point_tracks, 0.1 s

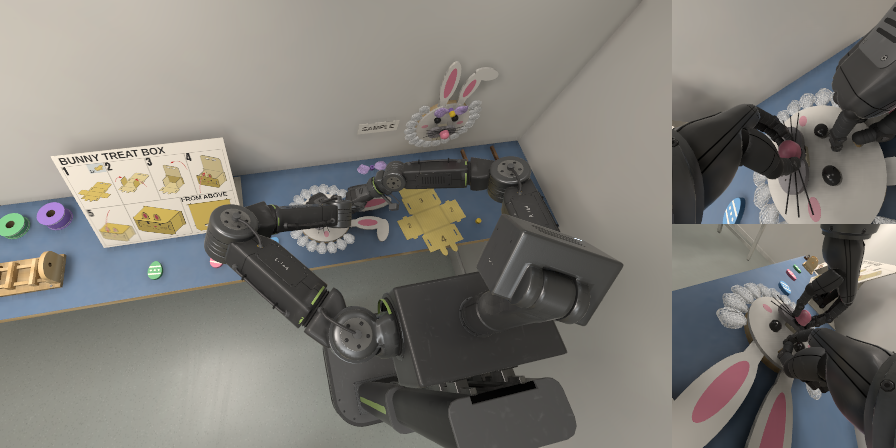R 56 -46 1118, -13 42 90, -98 8 -17, 0, tips 27 66 79, 24 93 102, 5 34 54, -9 31 49, -19 31 46. L -45 -38 1067, -7 41 91, 52 79 -32, 21, tips 14 -21 104, 20 -55 105, 5 -56 106, -9 -34 55, -18 -33 50. Base. Camera 1019, 7 -40 -91
0: (358.9, 190.8, 1.010)
1: (355.0, 208.9, 1.120)
2: (349.1, 209.3, 1.116)
3: (0.027, 0.066, 0.079)
4: (0.024, 0.093, 0.102)
5: (0.005, 0.034, 0.054)
6: (-0.009, 0.031, 0.049)
7: (-0.019, 0.031, 0.046)
10: (322.0, 192.2, 0.958)
11: (324.0, 216.1, 1.061)
12: (317.4, 205.8, 1.074)
13: (0.014, -0.021, 0.104)
14: (0.020, -0.055, 0.105)
15: (0.005, -0.056, 0.106)
16: (-0.009, -0.034, 0.055)
17: (-0.018, -0.033, 0.050)
base: (0.000, 0.000, 0.000)

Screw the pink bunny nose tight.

0: (357.7, 191.9, 1.014)
1: (354.8, 209.6, 1.124)
2: (348.8, 210.1, 1.121)
3: (0.028, 0.065, 0.081)
4: (0.023, 0.088, 0.104)
7: (-0.018, 0.031, 0.045)
10: (321.7, 192.3, 0.959)
11: (321.8, 214.3, 1.063)
12: (319.1, 207.6, 1.072)
13: (0.015, -0.043, 0.097)
14: (0.018, -0.046, 0.102)
15: (0.005, -0.045, 0.102)
16: (-0.009, -0.034, 0.052)
17: (-0.017, -0.033, 0.048)
